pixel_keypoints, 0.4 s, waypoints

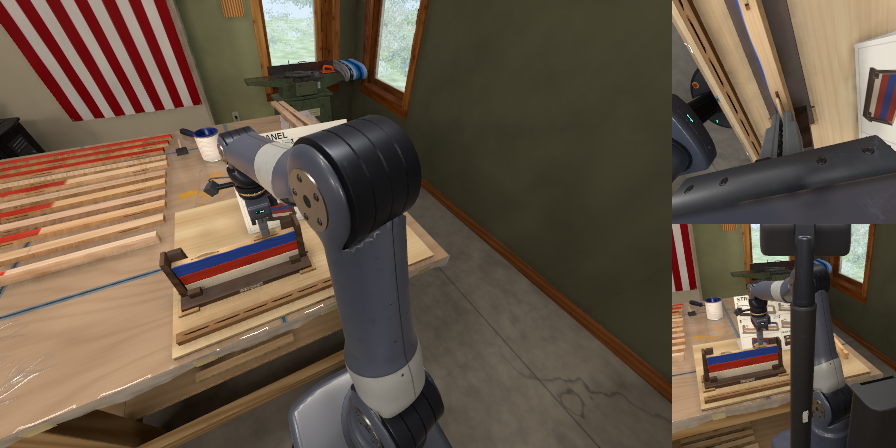R -182 14 639, 0 71 70, -40 -64 65, 3. Base. Camera 628, 0 -71 -70

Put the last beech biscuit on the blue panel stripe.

R418457516430515518428510510 B500501500
